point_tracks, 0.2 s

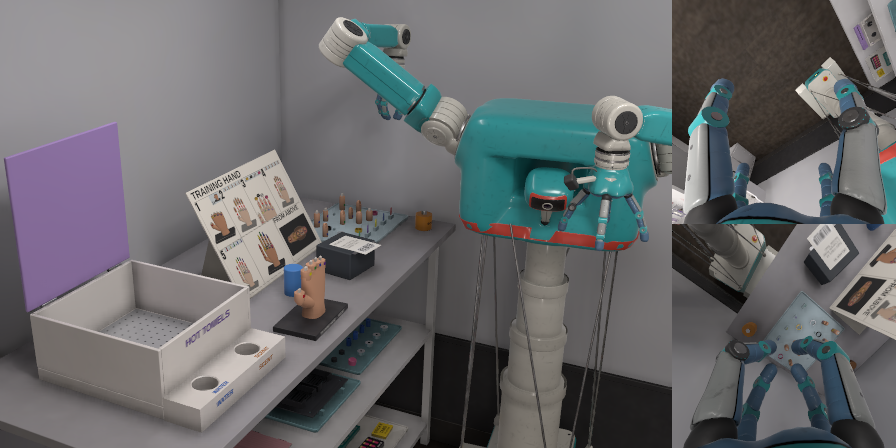R 156 -302 2344, -3 98 20, -83 -13 54, 27, tips 0 -20 123, 20 0 123, 0 20 123, -20 0 123. L 494 12 1561, 0 93 36, -93 -13 33, 126, tips 0 73 123, 73 0 123, 0 -73 123, -73 0 123. Base. Camera 921, 0 -93 -36
0: (392.7, 70.4, 2.320)
1: (398.4, 114.8, 2.331)
2: (383.7, 113.7, 2.357)
3: (0.000, -0.020, 0.123)
4: (0.020, 0.000, 0.123)
5: (0.000, 0.020, 0.123)
6: (-0.020, 0.000, 0.123)
10: (609.6, 167.7, 1.518)
11: (561.4, 224.5, 1.585)
12: (643.4, 235.0, 1.537)
13: (0.000, 0.073, 0.123)
14: (0.073, 0.000, 0.123)
15: (0.000, -0.073, 0.123)
16: (-0.073, 0.000, 0.123)
base: (0.000, 0.000, 0.000)

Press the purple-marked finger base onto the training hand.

0: (375.6, 87.1, 2.366)
1: (382.9, 130.3, 2.383)
2: (367.3, 129.5, 2.400)
3: (0.000, -0.021, 0.123)
10: (609.2, 167.5, 1.518)
11: (561.2, 224.4, 1.585)
12: (643.2, 234.9, 1.537)
